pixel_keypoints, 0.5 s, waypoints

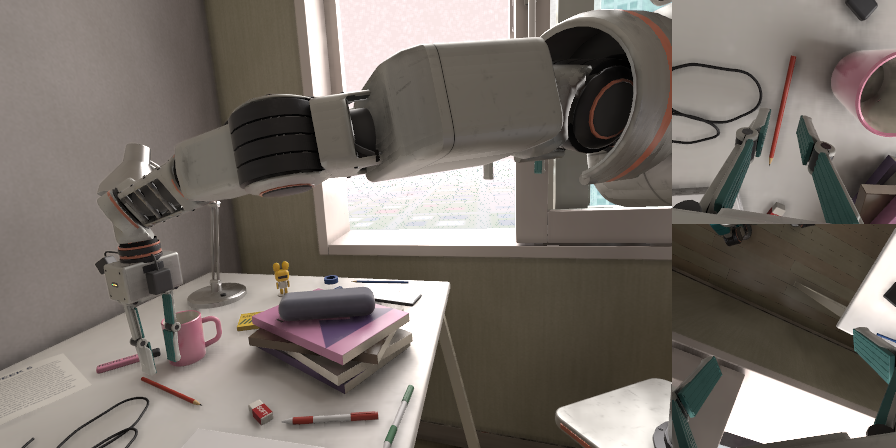R 459 -122 948, 9 98 18, -96 13 -25, 144. L -307 232 645, 9 98 18, 54 -20 82, 34. Camera 379, -9 -98 -18

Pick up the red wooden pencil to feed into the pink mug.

R676357500 L314636511339720507313742515
